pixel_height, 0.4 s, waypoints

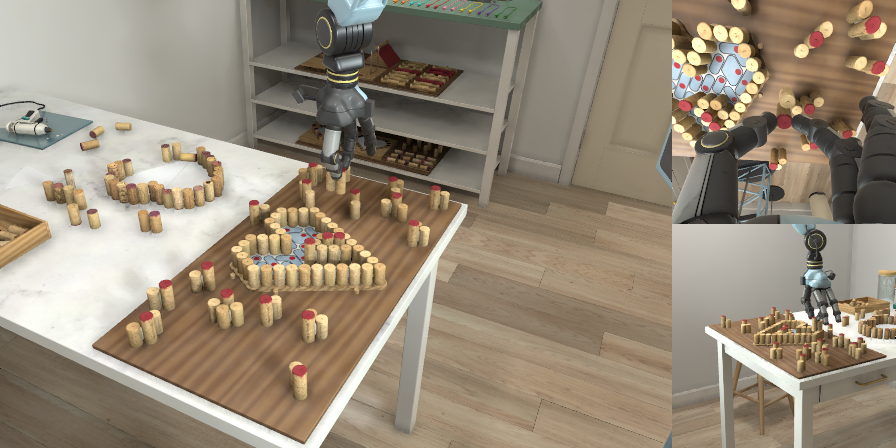R 23 575 1118, 1 100 3, 40 -3 91, 17, tips 0 -21 176, 30 99 175, 0 20 178, -30 97 175. Camera 722, 1 54 84, 100 -2 0

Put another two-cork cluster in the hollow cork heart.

R313187148500539500485t500506498i500499501m500491497r500497501
